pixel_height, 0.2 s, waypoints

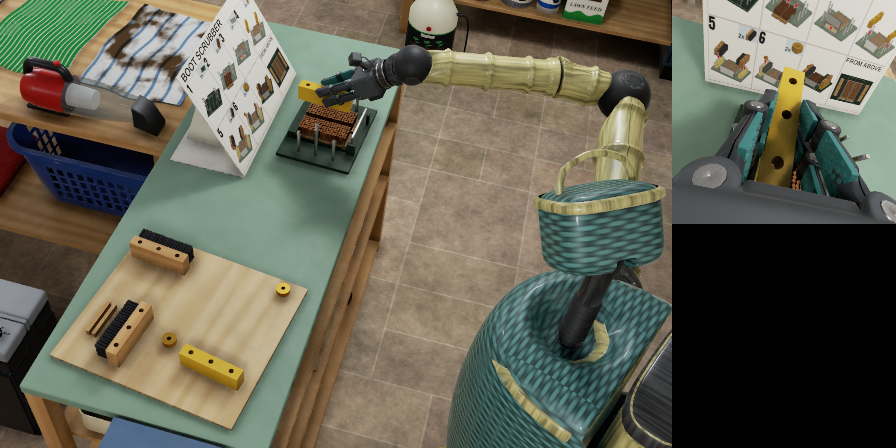R 53 1242 1523, -76 59 27, 34 0 94, 25. Camera 1417, 4 75 66, 100 -5 0

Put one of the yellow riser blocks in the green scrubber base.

R335077175501499501475
